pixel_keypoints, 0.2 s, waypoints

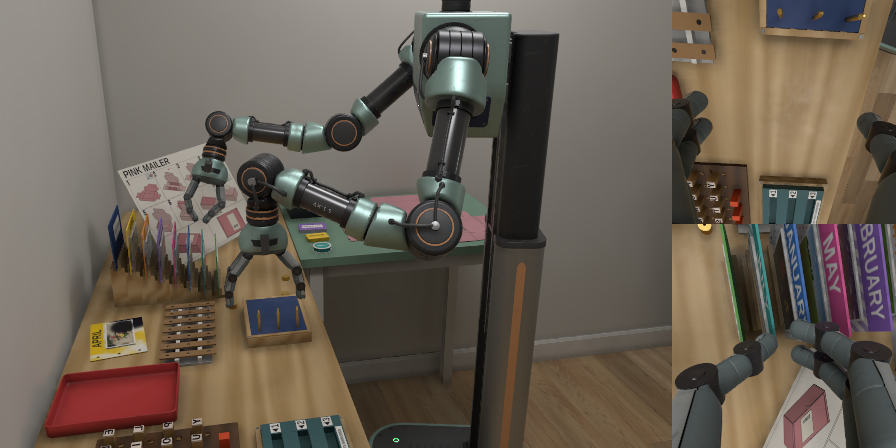R -340 -20 1581, -18 98 -12, -97 -20 -15, 10, tips 0 -14 146, 12 13 147, -12 13 147. L -135 134 1196, -1 94 33, 98 -6 19, 118, tips 0 68 146, 12 -67 147, -12 -67 147. Base. Camera 668, -1 -94 -33

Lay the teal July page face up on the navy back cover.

R376429501374500501359495500t500500500i500500500m500500500 L427515500462599500393608501t500500500i500500500m500500500
